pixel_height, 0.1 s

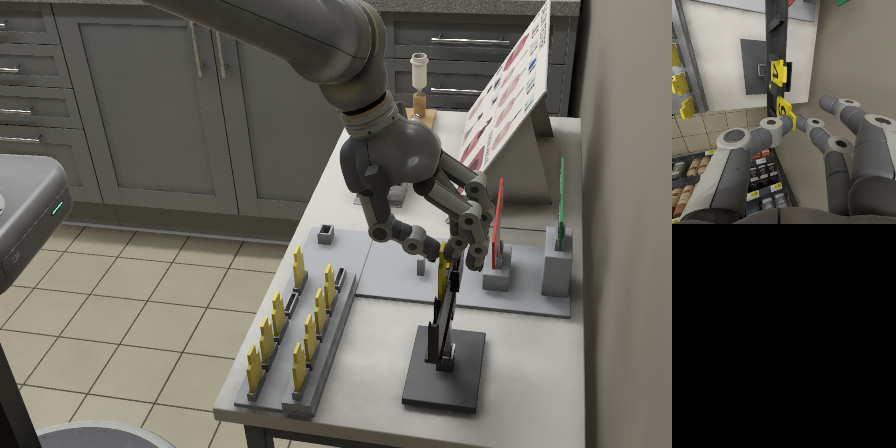R 77 580 782, 35 94 -4, 91 -35 -23, 0, tips 0 0 171, 30 54 178, 0 21 181, -30 54 178. Base. Camera 835, -3 57 82, 100 6 0

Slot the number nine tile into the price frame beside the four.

R429264228500499500500t500502499i500501500m500491497r500500500 B500500500
